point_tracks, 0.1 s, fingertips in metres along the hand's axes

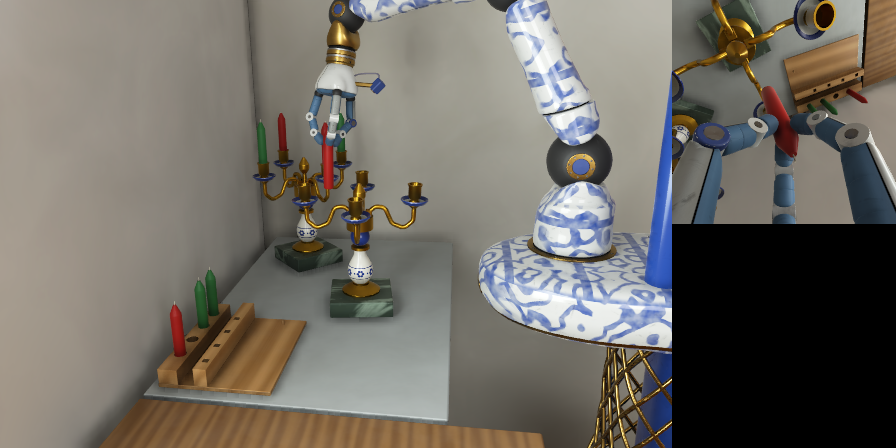R -14 -174 1264, -14 99 10, -81 -6 -58, 15, tips 0 -15 146, 14 7 146, -15 9 146. Base. Camera 1395, -3 -95 -30
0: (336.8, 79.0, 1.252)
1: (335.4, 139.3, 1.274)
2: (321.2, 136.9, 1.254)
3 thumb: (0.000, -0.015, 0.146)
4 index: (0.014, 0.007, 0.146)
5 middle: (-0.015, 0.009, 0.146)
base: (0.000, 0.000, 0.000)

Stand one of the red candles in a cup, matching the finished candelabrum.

0: (350.9, 64.9, 1.296)
1: (348.2, 122.9, 1.311)
2: (341.3, 121.5, 1.297)
3 thumb: (0.000, -0.001, 0.139)
4 index: (-0.003, -0.001, 0.136)
5 middle: (0.004, -0.001, 0.135)
